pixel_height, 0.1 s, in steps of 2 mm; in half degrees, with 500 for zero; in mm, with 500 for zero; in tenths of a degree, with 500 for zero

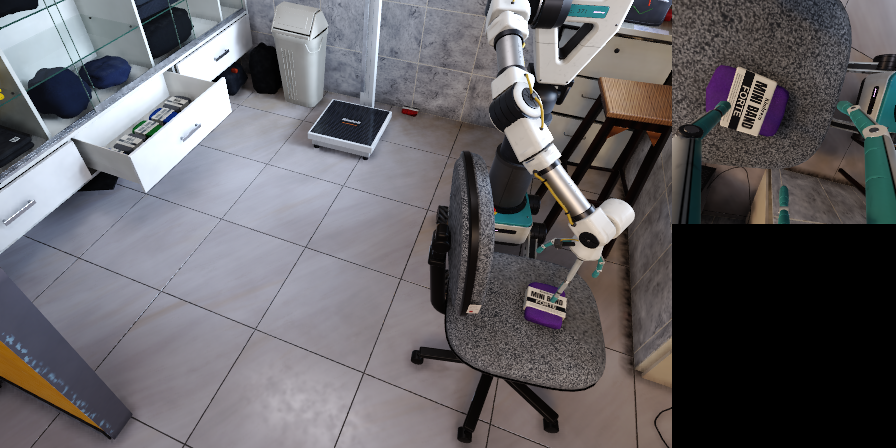R 684 1059 774, 2 99 14, 52 -12 84, 175, tips 0 -96 200, 83 48 200, -83 48 200. Base. Camera 1650, 0 73 68, 100 0 0

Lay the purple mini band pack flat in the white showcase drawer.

R554290294488487500500i500500500m500500500 B500500500
